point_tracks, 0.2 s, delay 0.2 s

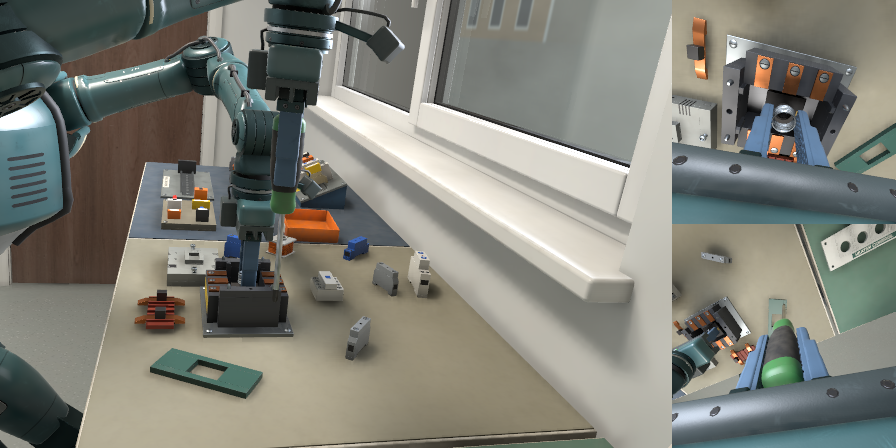R -50 -55 602, -12 95 30, 2 30 -95, 29. L -129 74 868, -12 95 29, 24 32 -92, 24. Base. Camera 402, 12 -95 -29
0: (297.6, 46.0, 0.566)
1: (287.1, 163.6, 0.625)
2: (284.0, 174.0, 0.579)
10: (253.2, 194.7, 0.833)
11: (248.0, 279.8, 0.848)
12: (245.0, 267.8, 0.889)
base: (0.000, 0.000, 0.000)

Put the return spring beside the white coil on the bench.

0: (297.4, 45.5, 0.566)
1: (286.1, 166.1, 0.611)
2: (284.8, 170.4, 0.592)
10: (262.3, 154.4, 0.851)
11: (256.9, 237.6, 0.869)
12: (253.9, 229.1, 0.904)
